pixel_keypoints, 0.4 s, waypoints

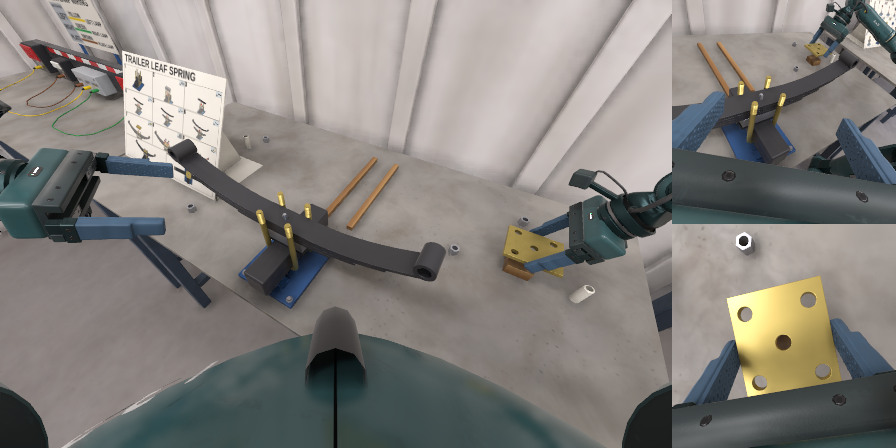R 394 49 509, -38 43 82, 52 -63 57, 86. L -231 -38 337, 89 0 45, 33 67 -66, 110. Base. Head 0 48. Camera 483, 0 -67 -74

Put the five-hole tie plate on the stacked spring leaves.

R676443540613512543626469526 L192447499 B500500500 E500499
